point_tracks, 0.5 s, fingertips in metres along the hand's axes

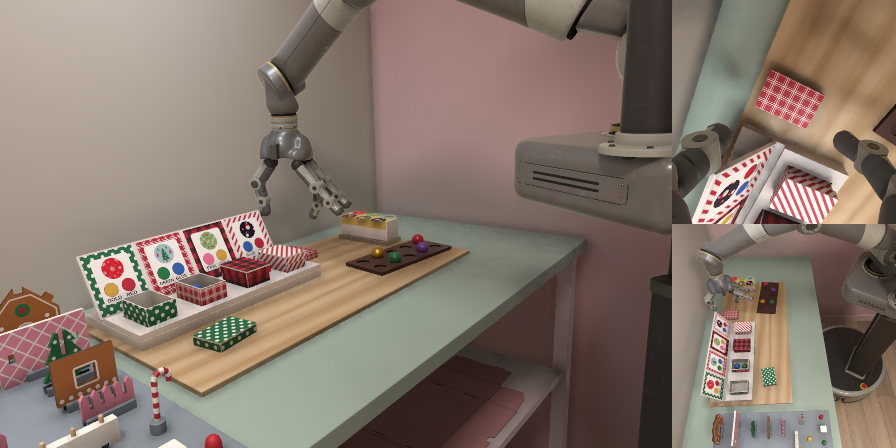R -103 -35 1195, 3 96 29, 95 6 -31, 92, tips 0 -59 176, 30 122 159, 0 56 178, -30 123 158. Base. Camera 371, -5 -97 -24
0: (285.2, 153.6, 1.160)
1: (265.6, 206.1, 1.212)
2: (312.0, 208.5, 1.178)
3 thumb: (0.000, -0.059, 0.176)
4 index: (0.030, 0.122, 0.159)
5 middle: (0.000, 0.056, 0.178)
6 ring: (-0.030, 0.123, 0.158)
base: (0.000, 0.000, 0.000)

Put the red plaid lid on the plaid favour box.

0: (290.7, 184.0, 1.193)
1: (277.5, 233.0, 1.258)
2: (312.3, 239.6, 1.186)
3 thumb: (0.000, -0.058, 0.176)
4 index: (0.030, 0.126, 0.156)
6 ring: (-0.030, 0.126, 0.157)
